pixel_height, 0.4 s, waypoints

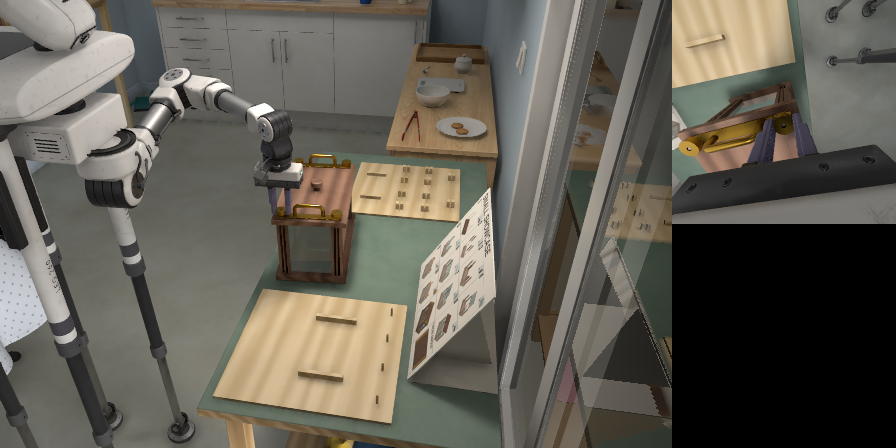R -148 747 1217, 0 100 0, -99 0 16, 25. Base. Camera 965, -1 55 84, 100 1 0

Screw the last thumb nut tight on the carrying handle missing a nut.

R281207218500602500489 B500500500
